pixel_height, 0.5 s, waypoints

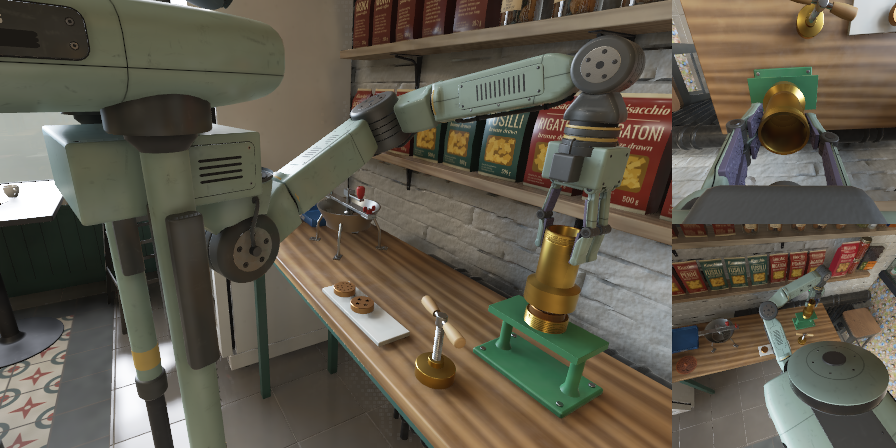R 347 211 521, 0 100 0, -43 0 90, 53. Base. Camera 451, 1 34 94, 100 -2 0

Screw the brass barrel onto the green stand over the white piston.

R561247231500500500488 B500500500
